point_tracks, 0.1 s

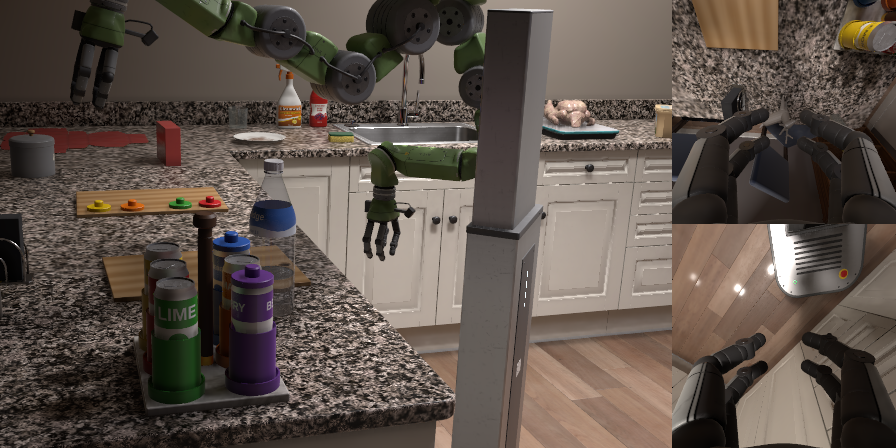R 121 75 2268, -3 96 27, -51 21 -83, 40, tips 18 -28 147, 18 28 146, -18 28 146, -18 -28 146. L -416 -213 1427, -26 95 16, 35 25 -90, 33, tips 18 24 146, 18 -25 146, -18 -24 146, -18 24 146. Base. Camera 1471, 3 -96 -26
0: (382.4, 207.5, 2.236)
1: (385.4, 248.3, 2.293)
2: (375.1, 253.8, 2.243)
3: (0.018, -0.028, 0.147)
4: (0.018, 0.028, 0.146)
5: (-0.018, 0.028, 0.146)
6: (-0.018, -0.028, 0.146)
10: (102.5, 25.5, 1.407)
11: (88.2, 98.2, 1.403)
12: (85.5, 94.4, 1.451)
13: (0.018, 0.024, 0.146)
14: (0.018, -0.025, 0.146)
15: (-0.018, -0.024, 0.146)
16: (-0.018, 0.024, 0.146)
base: (0.000, 0.000, 0.000)

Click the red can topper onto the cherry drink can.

0: (382.6, 207.4, 2.236)
1: (385.6, 248.3, 2.293)
2: (375.1, 253.8, 2.243)
10: (106.0, 31.6, 1.470)
11: (91.9, 101.2, 1.468)
12: (91.3, 97.5, 1.517)
15: (-0.018, -0.025, 0.146)
16: (-0.018, 0.025, 0.146)
